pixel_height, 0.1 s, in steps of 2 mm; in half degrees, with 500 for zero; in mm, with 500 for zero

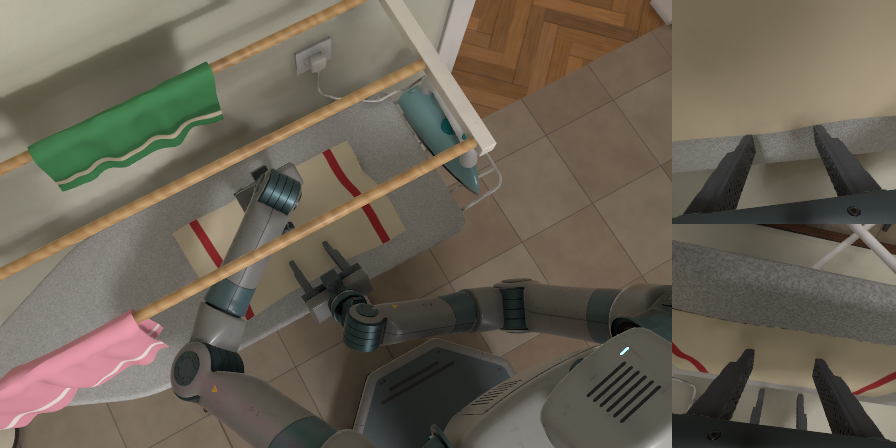R -50 1388 324, -40 65 65, -85 1 -52, 70. L -163 1381 485, -23 90 37, -85 0 -53, 70. Camera 2295, 0 96 28, 100 0 0

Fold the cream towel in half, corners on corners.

R310258450500500500500 L261185451500500500500
